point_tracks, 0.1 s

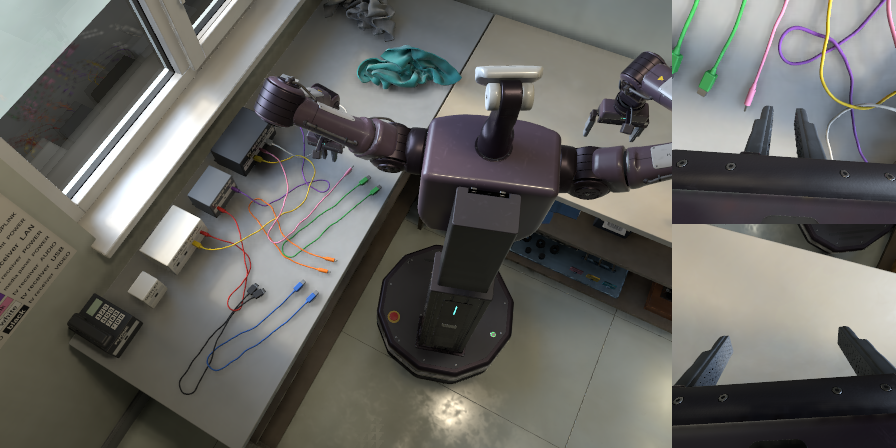R 752 -247 1519, 8 43 90, -98 -15 16, 110. L -19 -212 1723, 8 42 90, -93 -29 22, 22. Base. Camera 1561, -8 -42 -90
0: (625.3, 106.3, 1.411)
1: (633.4, 136.1, 1.508)
2: (583.5, 130.3, 1.529)
10: (325.1, 133.3, 1.615)
11: (322.6, 153.3, 1.728)
12: (335.0, 156.8, 1.719)
base: (0.000, 0.000, 0.000)

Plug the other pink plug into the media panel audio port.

0: (625.3, 106.2, 1.411)
1: (633.3, 136.1, 1.508)
2: (583.5, 130.2, 1.529)
10: (337.4, 136.3, 1.611)
11: (334.7, 154.9, 1.726)
12: (346.0, 160.9, 1.713)
